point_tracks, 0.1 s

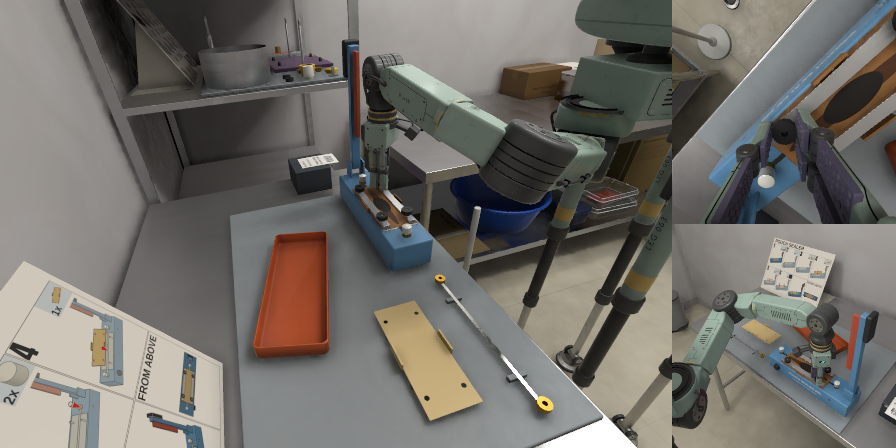R 113 -112 836, 6 83 55, -48 51 -72, 23. Base. Camera 1281, -6 -83 -55
0: (381.2, 130.7, 0.769)
1: (383.7, 174.6, 0.851)
2: (377.2, 181.7, 0.820)
base: (0.000, 0.000, 0.000)

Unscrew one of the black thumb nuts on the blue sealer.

0: (381.3, 130.8, 0.769)
1: (380.3, 176.5, 0.843)
2: (380.8, 180.1, 0.826)
